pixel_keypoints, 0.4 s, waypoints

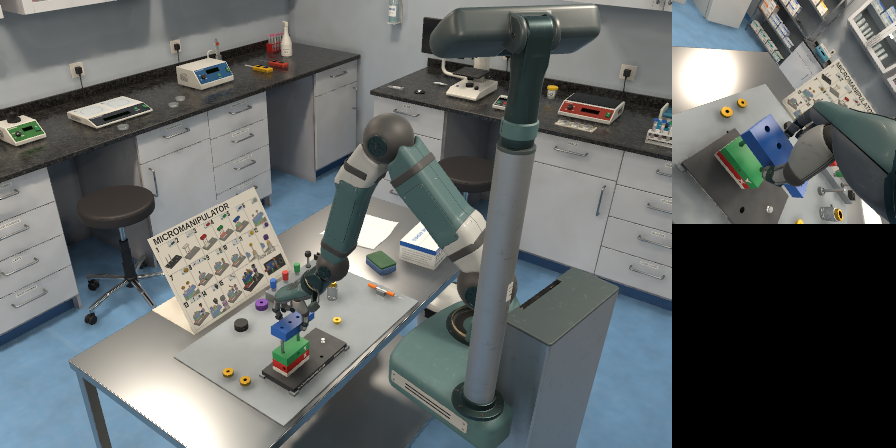R -112 247 1538, 2 83 55, -90 -23 38, 31, tips 16 14 124, 16 75 125, 6 45 63. Base. Camera 1125, 0 -87 -49

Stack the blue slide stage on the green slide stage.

R452594502462652504449645500t500511499i501489498m500500500
